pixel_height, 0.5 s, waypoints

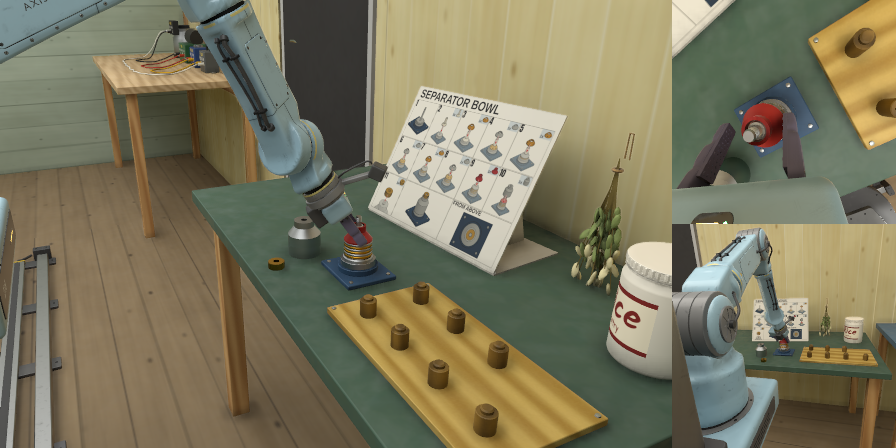R 40 383 873, 56 82 6, 13 -1 -99, 59. Base. Camera 449, 0 38 93, 100 0 0

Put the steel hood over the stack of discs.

R350234072500500500499 B500500500
